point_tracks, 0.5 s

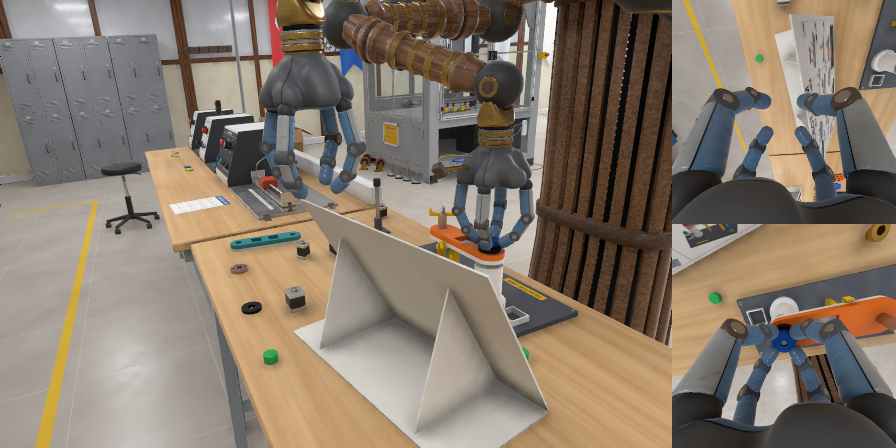R 300 25 889, 6 94 33, 54 -31 78, 30, tips 0 -25 179, 25 0 178, 0 25 179, -25 0 178. L -34 -66 693, 6 94 33, 44 -32 84, 57, tips 0 39 179, 39 0 179, 0 -38 179, -39 0 179. Base. Camera 491, -6 -94 -33
0: (492.6, 175.5, 0.849)
1: (485.7, 240.3, 0.869)
2: (492.9, 231.8, 0.908)
3: (0.000, -0.025, 0.179)
4: (0.025, 0.000, 0.178)
5: (0.000, 0.025, 0.179)
6: (-0.025, 0.000, 0.178)
10: (306.0, 97.6, 0.653)
11: (323.9, 173.6, 0.725)
12: (299.5, 185.9, 0.660)
13: (0.000, 0.039, 0.179)
14: (0.039, 0.000, 0.179)
15: (0.000, -0.038, 0.179)
16: (-0.039, 0.000, 0.179)
base: (0.000, 0.000, 0.000)

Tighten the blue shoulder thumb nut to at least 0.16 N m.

0: (493.2, 175.2, 0.849)
1: (480.6, 236.3, 0.888)
2: (498.2, 235.0, 0.889)
3: (0.000, -0.011, 0.172)
4: (0.007, 0.000, 0.169)
5: (0.000, 0.005, 0.169)
6: (-0.008, 0.000, 0.169)
10: (306.0, 97.3, 0.653)
11: (324.1, 173.3, 0.725)
12: (299.5, 185.7, 0.660)
15: (0.000, -0.039, 0.179)
